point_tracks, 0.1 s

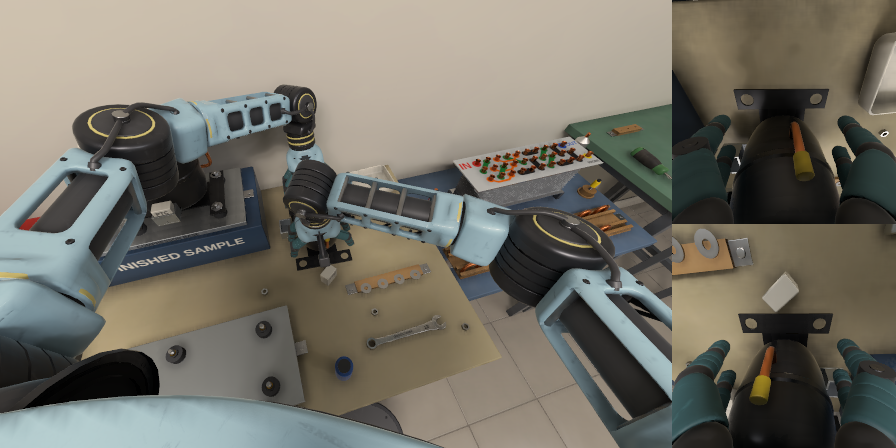R -34 35 605, 1 39 92, -98 19 -7, 110, tips 18 -64 131, 19 63 131, -19 63 131, -19 -63 131. L -61 -74 687, 10 74 66, 98 -20 8, 110, tips 19 63 131, 19 -63 131, -19 -63 131, -19 63 131. Base. Camera 1380, 0 -59 -81
0: (315.5, 216.8, 0.495)
1: (348.2, 233.1, 0.610)
2: (290.8, 244.5, 0.601)
3: (0.018, -0.064, 0.131)
4: (0.019, 0.063, 0.131)
5: (-0.019, 0.063, 0.131)
6: (-0.019, -0.063, 0.131)
10: (302.4, 149.9, 0.607)
11: (335.8, 188.7, 0.692)
12: (285.4, 198.7, 0.681)
13: (0.019, 0.063, 0.131)
14: (0.019, -0.063, 0.131)
15: (-0.019, -0.063, 0.131)
16: (-0.019, 0.063, 0.131)
base: (0.000, 0.000, 0.000)

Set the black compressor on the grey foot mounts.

0: (315.5, 216.9, 0.495)
1: (346.7, 233.4, 0.610)
2: (292.3, 244.2, 0.601)
3: (0.018, -0.059, 0.131)
4: (0.019, 0.058, 0.131)
5: (-0.019, 0.058, 0.131)
6: (-0.019, -0.058, 0.131)
10: (302.3, 149.8, 0.607)
11: (334.3, 188.9, 0.692)
12: (286.8, 198.3, 0.681)
13: (0.019, 0.057, 0.131)
14: (0.019, -0.058, 0.131)
15: (-0.019, -0.059, 0.131)
16: (-0.019, 0.058, 0.131)
